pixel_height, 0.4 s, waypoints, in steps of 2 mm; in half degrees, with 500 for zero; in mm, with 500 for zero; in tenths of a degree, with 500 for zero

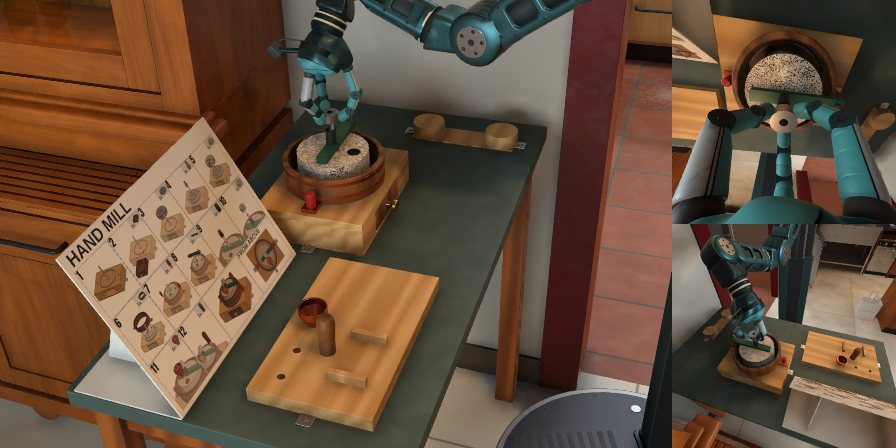R -59 777 1473, 0 100 0, 69 0 72, 27, tips 0 -22 152, 18 11 152, -20 12 152. Base. Camera 1785, -3 57 82, 100 6 0

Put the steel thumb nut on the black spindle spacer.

R329118497500500500485t500516493i481489489m519488490 B500500500
